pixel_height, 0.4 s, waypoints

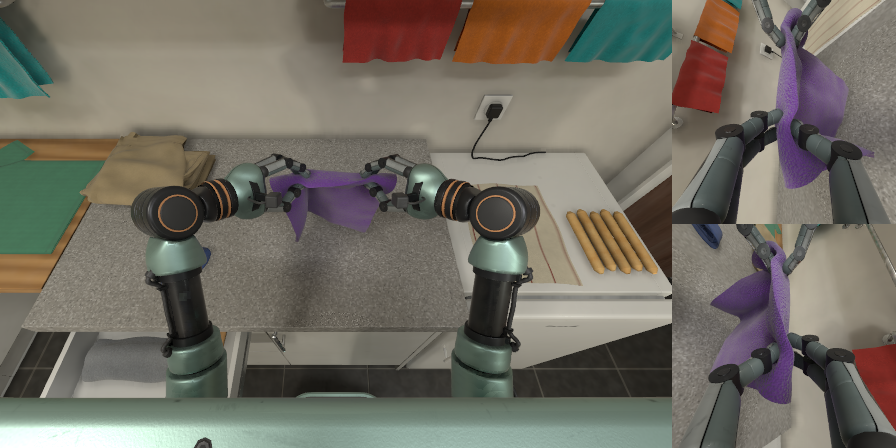R 67 419 381, -67 40 62, 0 -84 54, 4, tips 0 -11 146, 12 10 148, -12 11 147. L -70 418 381, 64 42 64, -1 84 -54, 6, tips 0 13 145, 12 -8 148, -12 -11 147. Base. Head 0 56. Camera 829, 0 83 56, 100 0 0

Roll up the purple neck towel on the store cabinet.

R372178418506500501496t500511495i500489495m500491496 L297176419506500499494t500489495i500512495m500509497 B500500500
